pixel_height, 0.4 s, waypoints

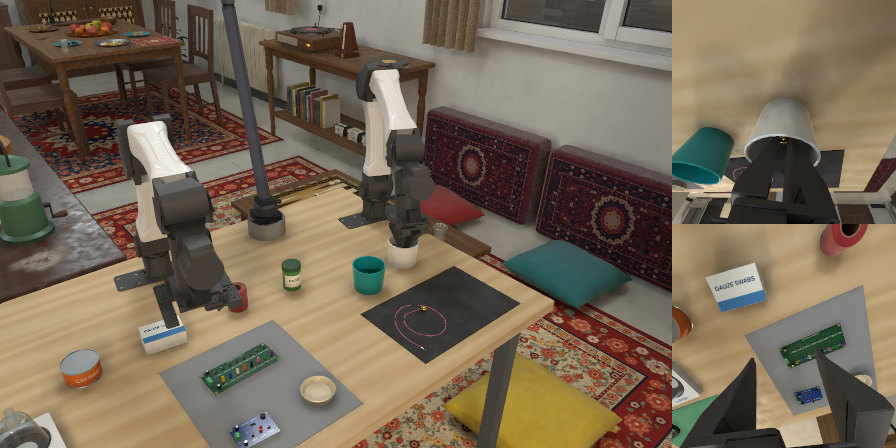R -252 614 780, 1 100 3, 89 -2 45, 75. L 163 694 1127, 5 96 -27, 97 1 22, 13. Camera 731, 0 49 87, 100 0 0

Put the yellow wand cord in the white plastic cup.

L402247037500500500515
